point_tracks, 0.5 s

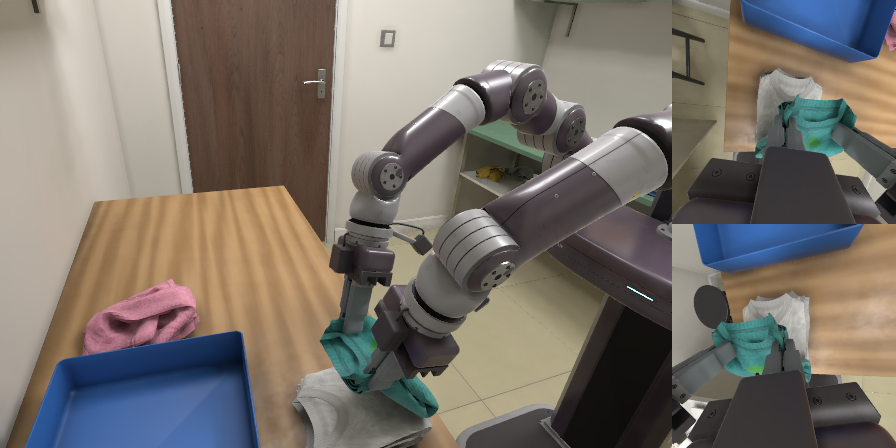R 22 147 603, -18 98 13, -39 -20 90, 8. L 55 194 517, -36 75 55, -31 -65 69, 7. Base. Camera 1326, 5 -89 -45
0: (364.8, 243.6, 0.586)
1: (353.9, 325.1, 0.590)
2: (346.1, 317.5, 0.615)
10: (423.4, 315.4, 0.451)
11: (374.2, 364.6, 0.526)
12: (382.1, 383.6, 0.508)
base: (0.000, 0.000, 0.000)

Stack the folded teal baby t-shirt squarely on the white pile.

0: (357.5, 263.7, 0.599)
1: (346.9, 343.5, 0.602)
2: (339.4, 335.2, 0.627)
10: (412.6, 338.9, 0.463)
11: (366.0, 383.4, 0.539)
12: (373.5, 403.1, 0.520)
